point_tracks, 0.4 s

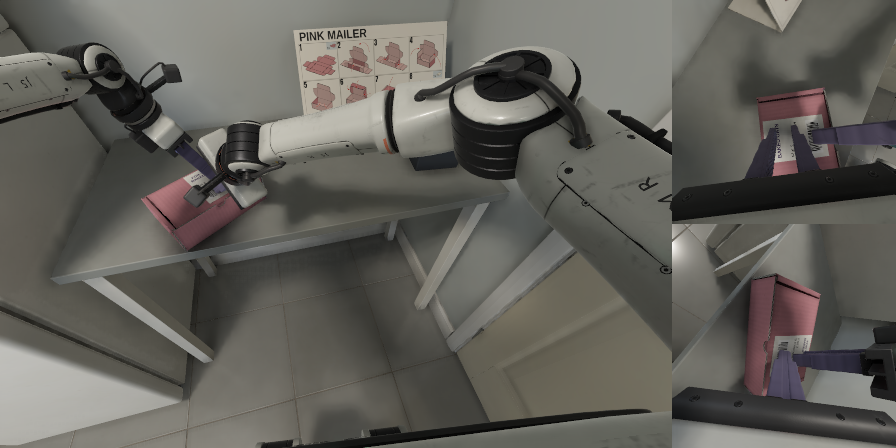R -253 -82 599, -52 8 85, -52 -82 -24, 0. L -293 -121 630, 23 40 89, 74 52 -43, 27. Base. Head -6 50. Camera 492, 0 -64 -77
0: (229.4, 172.5, 0.498)
1: (221.4, 189.3, 0.602)
2: (215.7, 181.4, 0.597)
10: (165.7, 133.8, 0.523)
11: (212.3, 174.4, 0.620)
12: (201.2, 165.4, 0.640)
base: (0.000, 0.000, 0.000)
head: (-0.098, 0.881)

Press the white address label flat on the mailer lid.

0: (236.1, 152.9, 0.465)
1: (233.5, 184.3, 0.574)
2: (215.5, 159.2, 0.561)
10: (147.1, 119.6, 0.484)
11: (201.1, 168.4, 0.575)
12: (185.8, 155.7, 0.603)
head: (-0.097, 0.880)
